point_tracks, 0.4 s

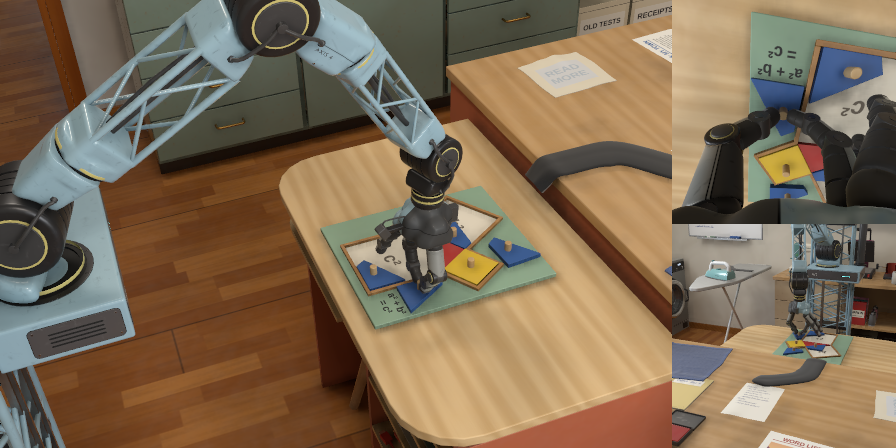R 162 102 1684, -1 81 58, -40 -53 74, 7, tips 0 -18 175, 30 111 167, 0 13 177, -30 113 167. Camera 1945, -7 -79 -60
0: (424.1, 225.4, 1.614)
1: (423.5, 280.7, 1.673)
2: (416.7, 272.4, 1.694)
3: (0.000, -0.018, 0.175)
4: (0.030, 0.111, 0.167)
5: (0.000, 0.013, 0.177)
6: (-0.030, 0.113, 0.167)

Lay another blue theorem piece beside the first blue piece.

0: (423.7, 215.8, 1.602)
1: (422.3, 270.7, 1.664)
2: (417.2, 264.6, 1.679)
3: (0.000, -0.002, 0.168)
4: (0.030, 0.099, 0.175)
5: (0.000, -0.011, 0.166)
6: (-0.030, 0.099, 0.175)
